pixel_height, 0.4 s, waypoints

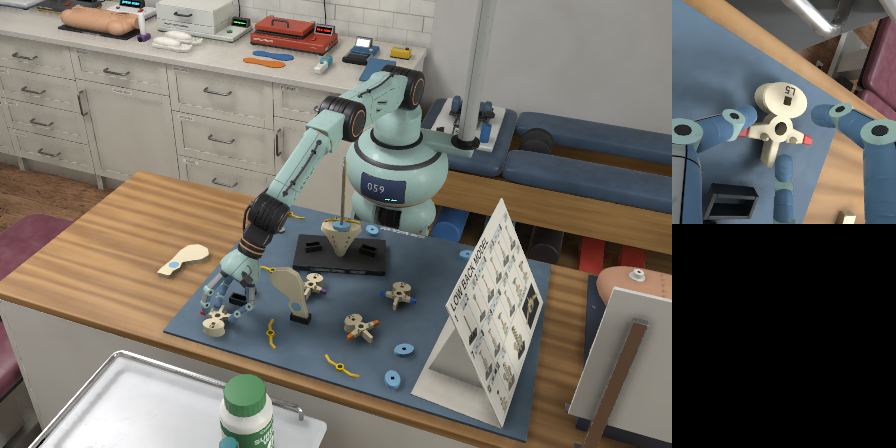R -235 1003 1091, -44 82 -37, -87 -29 40, 54, tips 0 -35 147, 30 17 147, -30 18 147. Base. Camera 1054, 2 57 82, 100 -3 0

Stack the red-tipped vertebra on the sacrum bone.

R217312042500500500501t500500500i500500500m500501500 B500500500
